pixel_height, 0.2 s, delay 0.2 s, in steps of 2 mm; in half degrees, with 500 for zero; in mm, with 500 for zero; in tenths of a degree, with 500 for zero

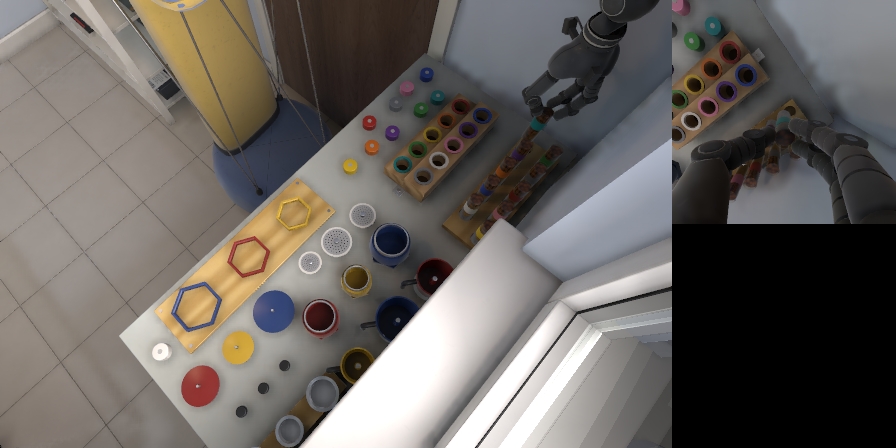R 413 702 514, 0 100 -1, 99 0 10, 17, tips 0 -22 176, 15 15 177, -15 21 178. Base. Camera 1655, -4 94 35, 100 4 0

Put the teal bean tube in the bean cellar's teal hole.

R506109486500500501485t500512495i500492497m500489496 B500500500
